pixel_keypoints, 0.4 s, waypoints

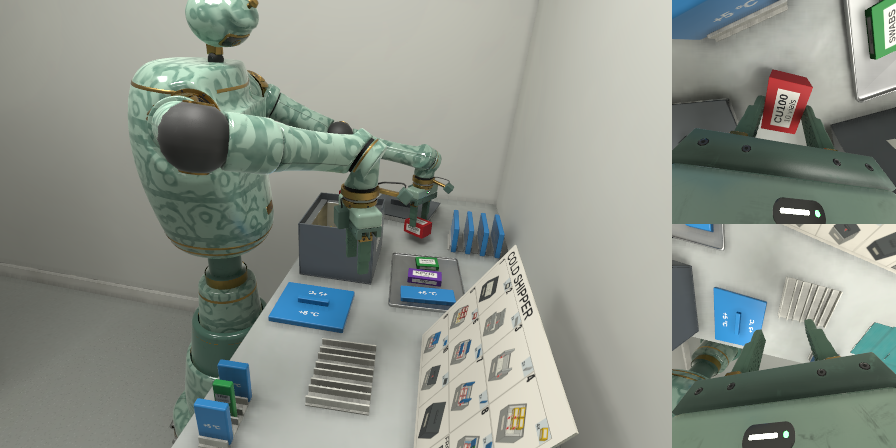R 41 69 792, -2 90 43, 29 42 -86, 56. L 272 -12 1332, -2 90 44, -72 29 -63, 51. Base. Camera 1498, 2 -90 -44

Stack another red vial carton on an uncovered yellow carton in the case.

R522467500 L584392450573451455586445449 B500500500
